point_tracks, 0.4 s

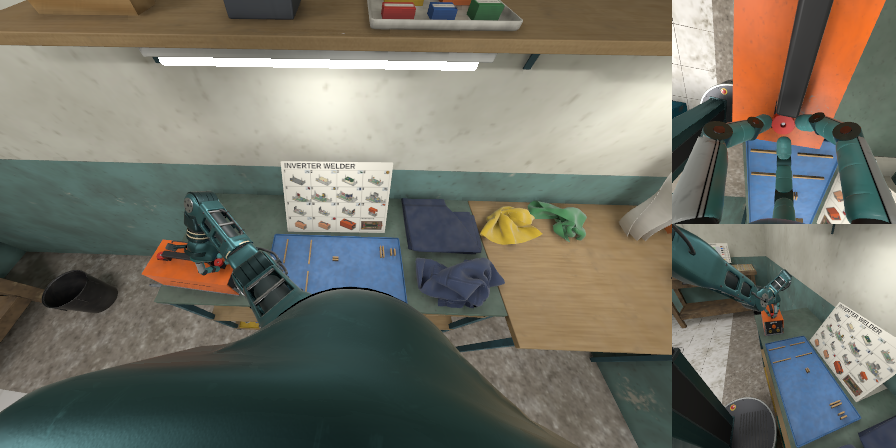R -380 125 744, 0 53 85, 44 -76 48, 27, tips 0 -25 152, 21 12 152, -14 8 151. Base. Camera 844, 0 -54 -84
0: (202.7, 244.2, 0.643)
1: (215.8, 266.6, 0.733)
2: (225.5, 254.7, 0.755)
3: (0.000, -0.025, 0.152)
4: (0.021, 0.012, 0.152)
5: (-0.014, 0.008, 0.151)
base: (0.000, 0.000, 0.000)

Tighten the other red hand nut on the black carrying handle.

0: (201.9, 244.9, 0.640)
1: (216.9, 263.8, 0.737)
2: (223.0, 259.3, 0.745)
3: (0.000, -0.015, 0.148)
4: (0.009, 0.005, 0.147)
5: (-0.004, 0.002, 0.146)
